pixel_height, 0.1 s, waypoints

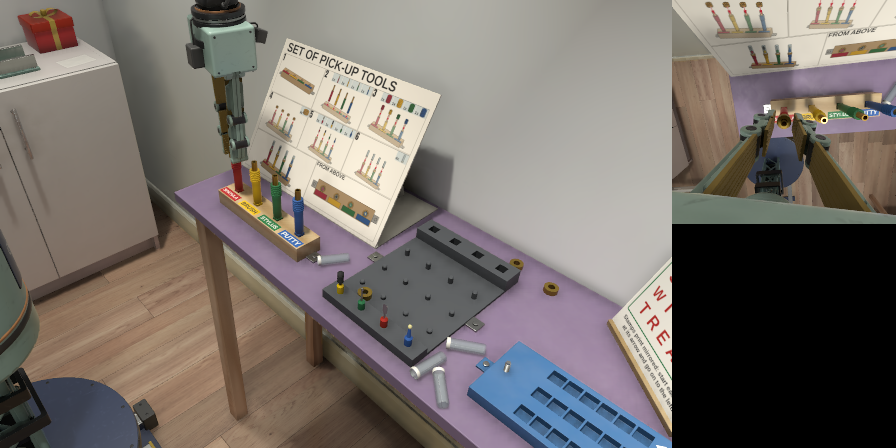R -195 508 941, 0 100 0, 50 0 -87, 32. Camera 637, 1 59 80, 100 -1 0

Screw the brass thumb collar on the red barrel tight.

R233144130500440500500
